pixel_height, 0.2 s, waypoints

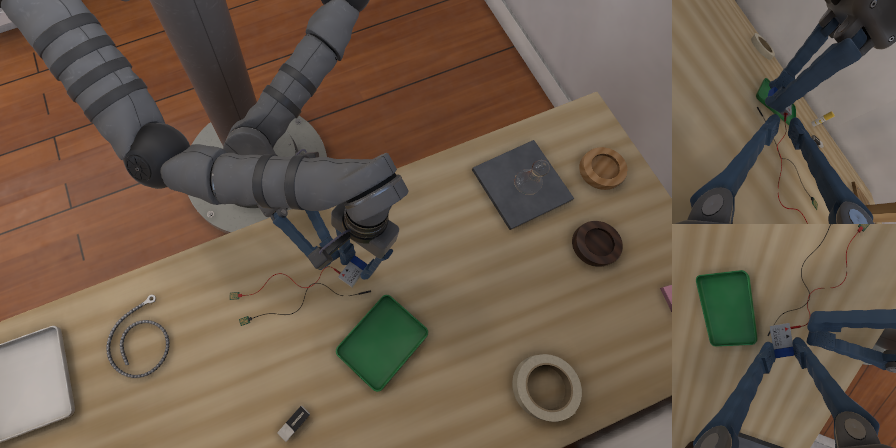R 26 826 210, -4 99 -16, -79 7 61, 29. L -31 838 223, 57 25 -78, -53 -62 -58, 15. Camera 914, -2 95 32, 100 2 0

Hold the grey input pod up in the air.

R358265087499495500472 L323226088500500500500
